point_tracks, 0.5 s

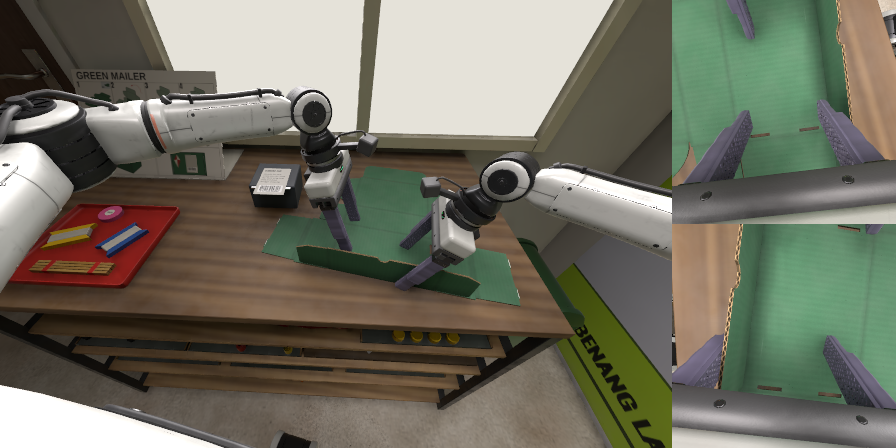R 149 84 540, -37 58 73, 26 -69 68, 100. L 30 13 544, 29 72 63, -24 69 -68, 80. Base. Camera 459, 0 -71 -71
0: (441.8, 230.7, 0.453)
1: (402.1, 285.6, 0.499)
2: (405.8, 241.4, 0.581)
10: (333.0, 183.9, 0.468)
11: (344.0, 246.6, 0.510)
12: (353.5, 213.8, 0.578)
base: (0.000, 0.000, 0.000)

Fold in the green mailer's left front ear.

0: (439.8, 233.7, 0.463)
1: (401.4, 288.6, 0.505)
2: (404.6, 245.4, 0.589)
10: (300.5, 166.3, 0.414)
11: (308.8, 237.9, 0.460)
12: (323.8, 203.3, 0.528)
